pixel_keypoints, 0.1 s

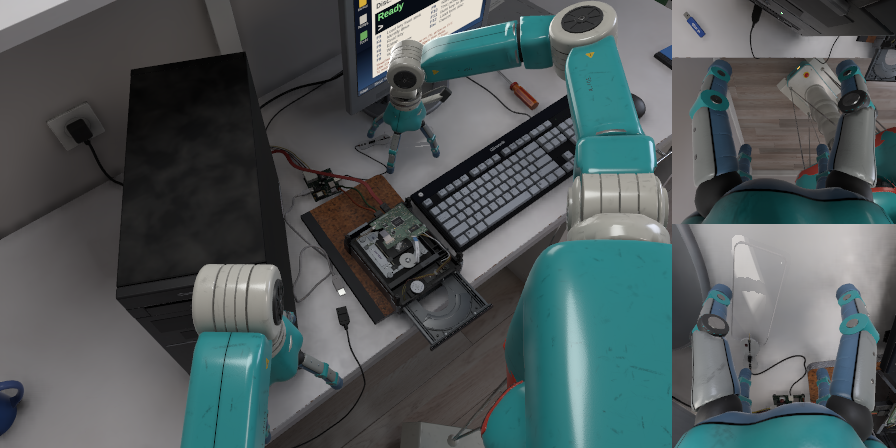R 142 -171 1167, 7 52 85, -41 79 -46, 126, tips 0 -73 123, 73 0 123, 0 73 123, -73 0 123. L -72 184 674, 7 53 84, 16 -84 52, 126, tips 0 73 123, 73 0 123, 0 -73 123, -73 0 123. Camera 937, -7 -53 -84

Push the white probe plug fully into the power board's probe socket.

R569318502578342501554416502t500501500i500500500m500500500r500500500 L423669500
